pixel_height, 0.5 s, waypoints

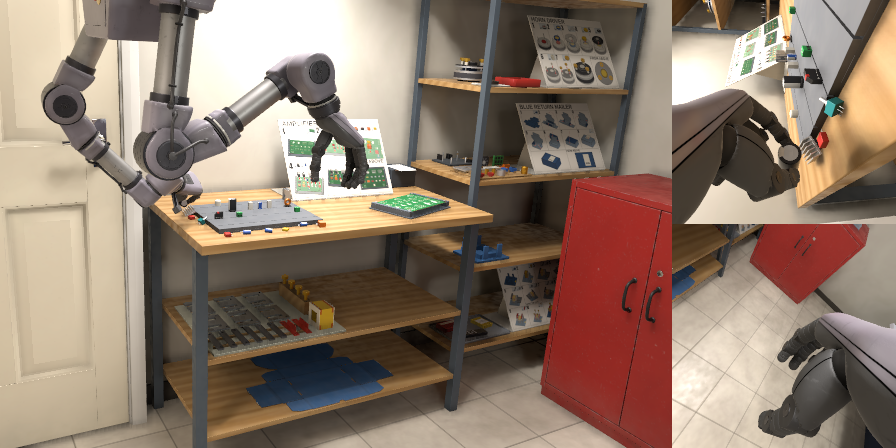R 8 281 1334, -15 98 -15, 85 21 49, 60, tips 15 9 125, 24 84 126, 5 84 125, -14 85 122, -36 84 110. L -428 496 1912, -42 62 67, -74 19 -65, 9, tips 14 -30 124, 22 -64 125, 5 -45 63, -12 -42 56, -28 -39 51. Base. Camera 564, 2 27 96, 100 -6 0

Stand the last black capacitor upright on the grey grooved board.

R331177283500500500501t500500500i500500500m500499500r500501500l500500500 L212188099488455434491t503485496i499515495m500500500r500500500l500500500
